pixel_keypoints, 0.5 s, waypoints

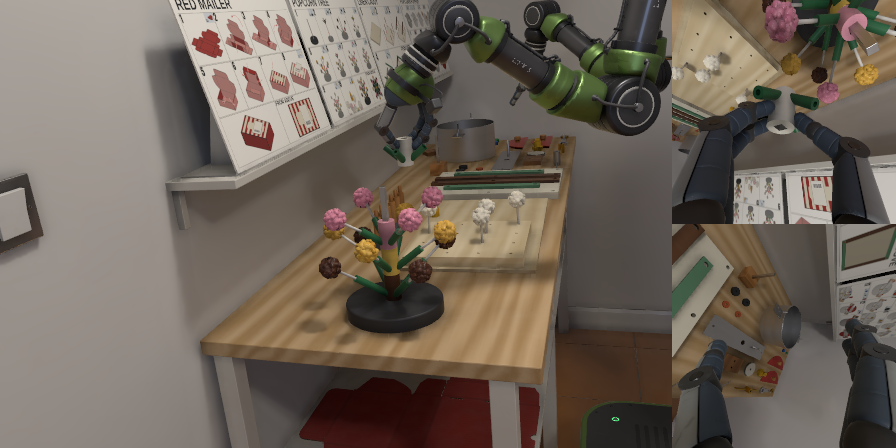R 507 -437 1916, -38 33 87, -37 -91 19, 126, tips 0 -75 146, 12 74 147, -12 74 147. L 125 -152 1166, -1 75 66, -91 26 -31, 20, tips 0 18 143, 12 -18 146, -12 -21 146. Base. Camera 507, -12 -95 -29

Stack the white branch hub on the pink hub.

R690251500675315500655253500i500500500m500500500 L548289420535388424547382423t500480492i500519493m500522491
